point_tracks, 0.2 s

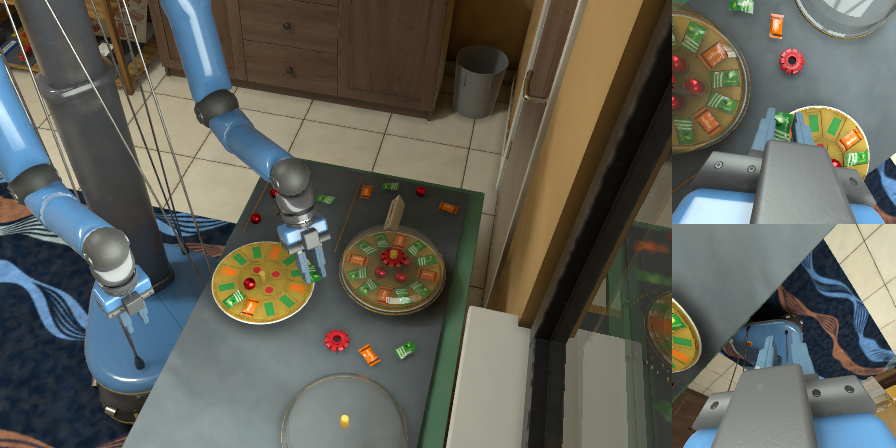R -399 191 1292, -1 67 75, -75 48 -44, 23. L -48 105 1384, 19 89 42, -88 34 -32, 26. Base. Camera 1211, 0 -67 -74
0: (119.6, 283.1, 1.203)
1: (143.6, 313.3, 1.302)
2: (124.3, 325.2, 1.283)
10: (300.3, 222.0, 1.334)
11: (302.8, 276.1, 1.376)
12: (322.0, 268.2, 1.391)
base: (0.000, 0.000, 0.000)

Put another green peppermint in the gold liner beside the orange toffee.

0: (119.6, 283.2, 1.203)
1: (143.6, 313.3, 1.302)
2: (124.3, 325.3, 1.283)
10: (276.7, 235.6, 1.324)
11: (276.7, 290.3, 1.363)
12: (297.0, 284.6, 1.374)
